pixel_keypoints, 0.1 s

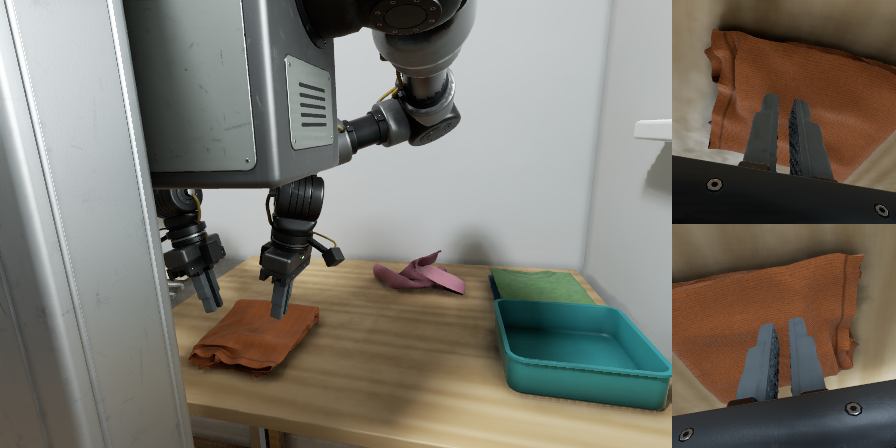R -100 150 680, -19 94 30, -28 24 -93, 10. L -230 148 718, 28 95 16, 27 -24 93, 10. Base. Camera 388, -5 -97 -24

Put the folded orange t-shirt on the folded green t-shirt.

R453531501448617504440630497 L357526509383609510373621503
